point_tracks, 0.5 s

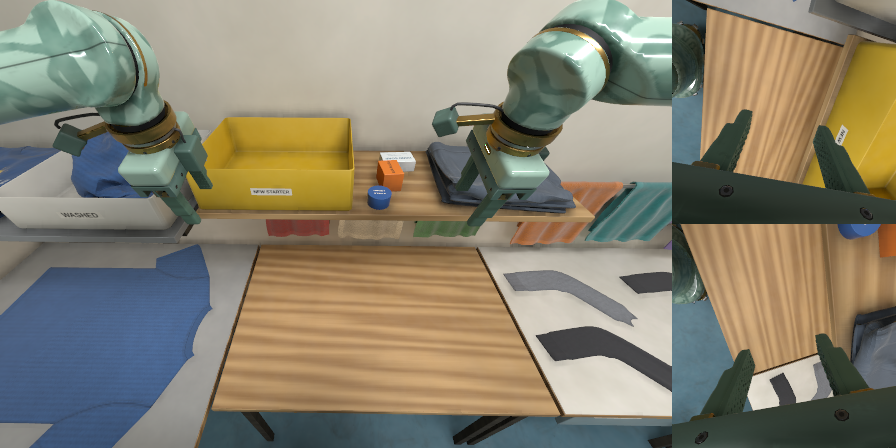R 213 -36 420, 0 54 84, -1 -84 54, 60. L -221 -40 422, 0 55 84, 0 -84 55, 60. Base. Head 0 42. Camera 831, 0 -74 -67
0: (511.9, 139.0, 0.319)
1: (476.9, 221.2, 0.398)
2: (462.5, 181.3, 0.442)
10: (153.3, 136.7, 0.322)
11: (203.6, 179.4, 0.444)
12: (189.1, 219.1, 0.400)
base: (0.000, 0.000, 0.000)
head: (0.000, 0.734)

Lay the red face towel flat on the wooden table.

0: (513.0, 139.1, 0.319)
1: (477.7, 221.3, 0.398)
2: (463.2, 181.3, 0.442)
10: (154.2, 136.6, 0.321)
11: (204.2, 179.3, 0.444)
12: (189.7, 219.0, 0.400)
base: (-0.006, 0.029, 0.007)
